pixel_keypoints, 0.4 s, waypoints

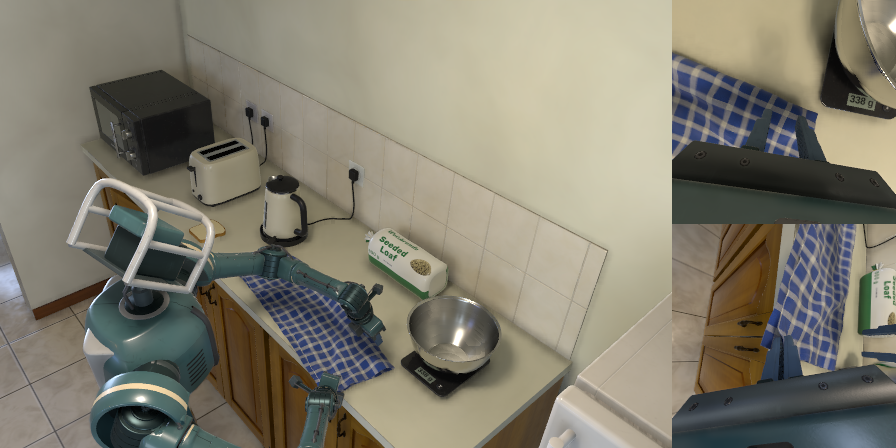R -17 448 1634, 10 9 99, 27 -96 6, 3. L 106 320 1708, 29 61 73, 63 45 -63, 34. Camera 1321, 2 -82 -57

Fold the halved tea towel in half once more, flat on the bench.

R488757488490759488495729489 L530652491545696487535678489
